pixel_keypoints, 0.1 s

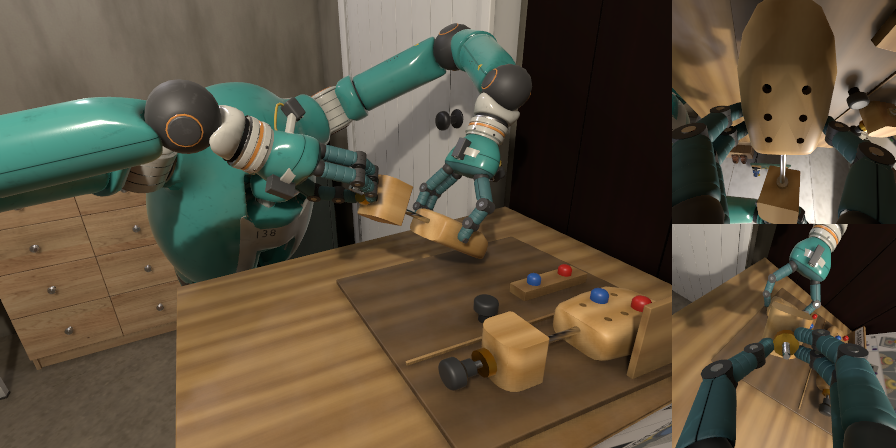R 30 -44 509, 79 27 56, 61 -24 -75, 20, tips 0 -19 146, 12 19 147, -12 18 147. L 174 0 608, -40 91 8, 47 28 -84, 75, tips 0 47 145, 12 -46 146, -12 -43 147. Base. Camera 1160, -8 -93 -37

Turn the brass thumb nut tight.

R445400503517447490526450512t500533480i500474488m500474487 L637396500623507510589487490t500455489i500534493m500535492 B500500500
